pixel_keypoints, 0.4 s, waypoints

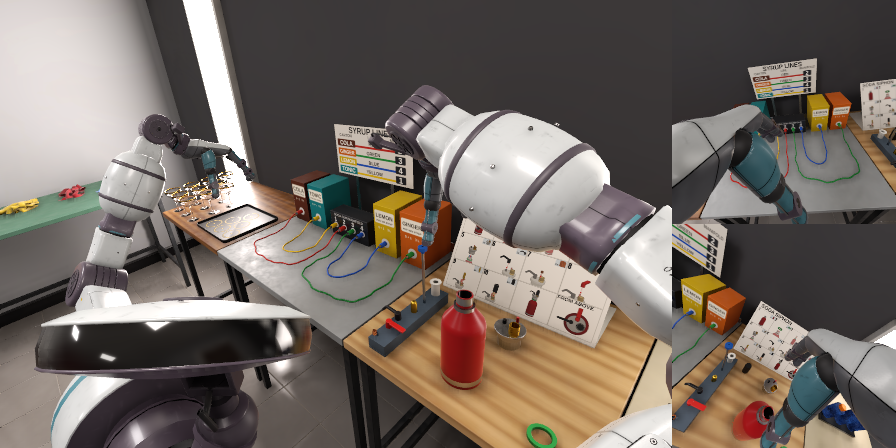R 227 0 723, 11 90 43, 76 -36 55, 119, tips 21 -14 152, 30 130 154, 6 130 155. L -314 -124 1111, 46 86 21, -55 46 -70, 119, tips 21 14 152, 30 -130 154, 6 -130 154. Base. Camera 1577, -11 -90 -43

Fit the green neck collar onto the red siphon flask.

R614412500 L370361501385409467413394488 B500500500
